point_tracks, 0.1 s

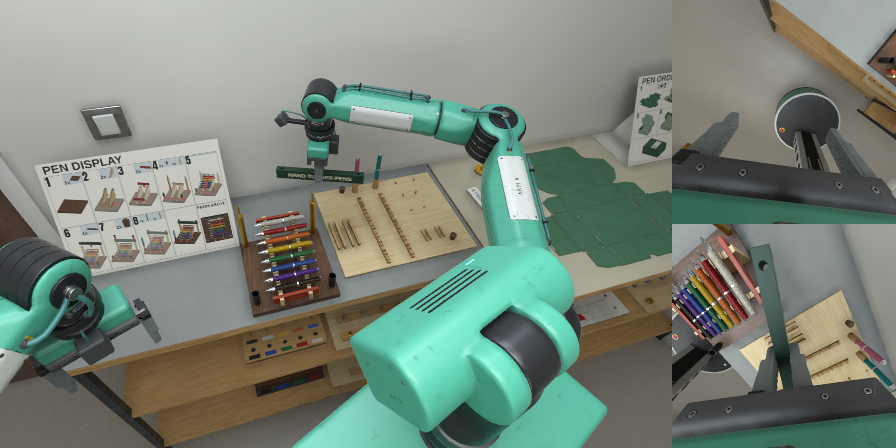R -42 -126 1024, -4 66 75, 7 -74 67, 15. L -324 195 593, -4 66 75, 78 -45 44, 110. Camera 915, 4 -66 -75
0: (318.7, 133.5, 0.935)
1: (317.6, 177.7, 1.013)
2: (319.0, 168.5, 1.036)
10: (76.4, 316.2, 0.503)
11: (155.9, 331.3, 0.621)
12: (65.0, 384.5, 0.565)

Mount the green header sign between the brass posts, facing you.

0: (296.9, 138.9, 0.922)
1: (298.5, 180.9, 1.005)
2: (298.3, 175.5, 1.018)
10: (76.3, 316.3, 0.503)
11: (155.9, 331.3, 0.621)
12: (65.0, 384.5, 0.564)
